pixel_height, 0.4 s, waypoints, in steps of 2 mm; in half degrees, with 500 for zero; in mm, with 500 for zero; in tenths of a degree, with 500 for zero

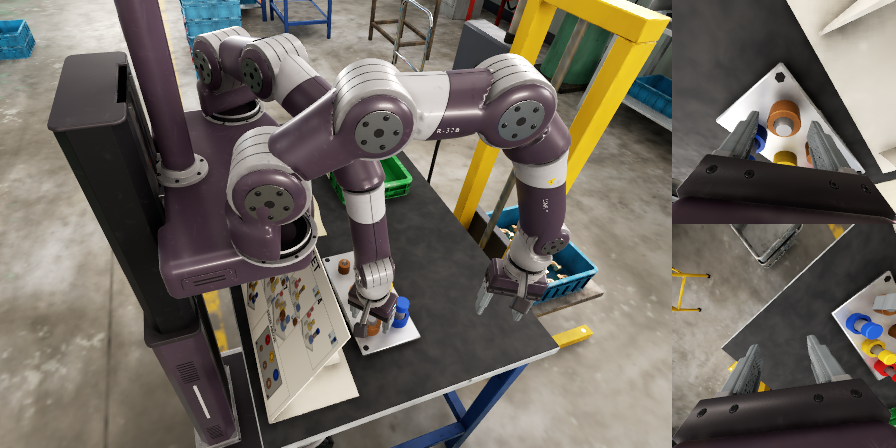R 365 680 461, 0 100 -1, -98 1 18, 63. L 124 808 511, 10 98 14, -87 2 50, 68. Base. Camera 1660, 4 70 71, 100 -5 0

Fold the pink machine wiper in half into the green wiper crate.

R497308490 L374293455485500511500 B500500500
